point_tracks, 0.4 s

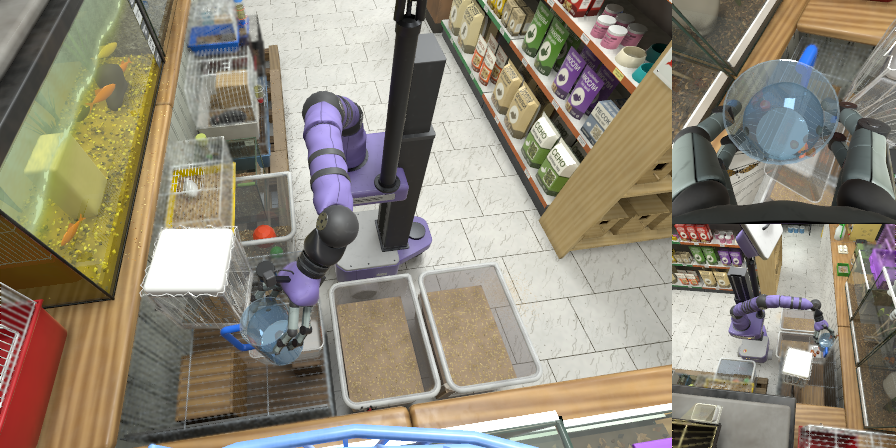R -126 202 753, -51 79 34, -54 -60 58, 89, tips 19 -55 147, 18 50 147, -18 47 147, -18 -52 147. Camera 1828, -2 -56 -83
0: (300.9, 279.7, 0.713)
1: (284.6, 345.4, 0.721)
2: (260.4, 304.0, 0.785)
3: (0.019, -0.055, 0.147)
4: (0.018, 0.050, 0.147)
5: (-0.018, 0.047, 0.147)
6: (-0.018, -0.052, 0.147)

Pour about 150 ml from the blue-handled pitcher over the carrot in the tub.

0: (323.6, 266.3, 0.724)
1: (314.2, 330.9, 0.733)
2: (291.0, 300.7, 0.795)
3: (0.019, -0.028, 0.145)
4: (0.018, 0.009, 0.139)
5: (-0.018, 0.007, 0.138)
6: (-0.018, -0.011, 0.140)
